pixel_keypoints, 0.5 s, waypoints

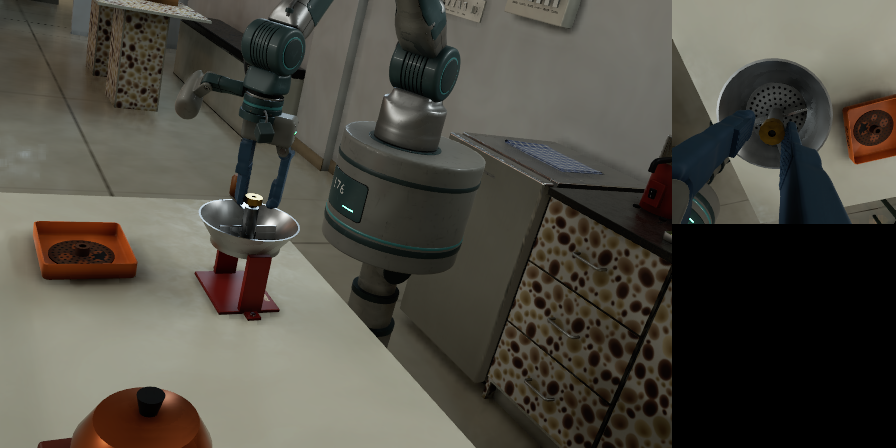R -151 -47 1157, -22 91 35, -97 -24 1, 37. Camera 580, 22 -91 -35

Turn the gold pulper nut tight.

R421356492424460505392458481
